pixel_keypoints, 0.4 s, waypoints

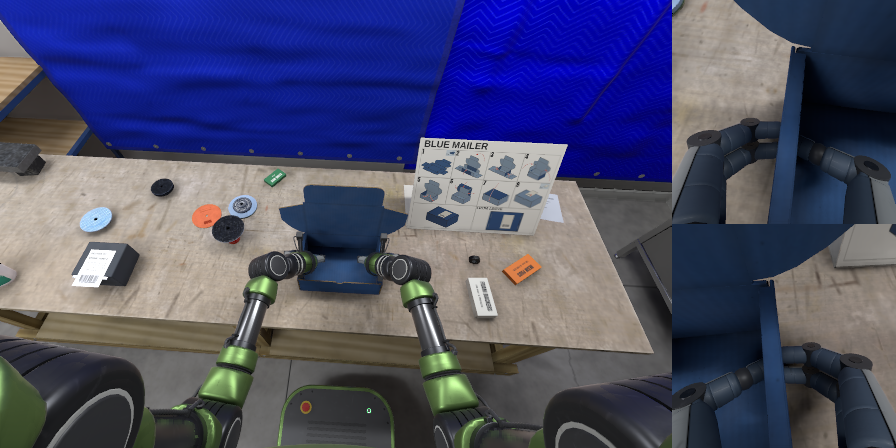R 140 107 975, 14 -2 99, 99 3 -14, 4, tips 0 -18 128, 12 3 128, -12 3 129. L -100 101 979, -3 -4 100, 100 3 3, 3, tips 0 11 127, 12 -9 129, -12 -9 129. Base. Head 3 57. Camera 1793, 0 -54 -84

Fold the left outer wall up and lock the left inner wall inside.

R542565513538553512548554510t500499500i500501500m500501500 L466562516473549514463549513t500501500i500499500m500499500 B500500500
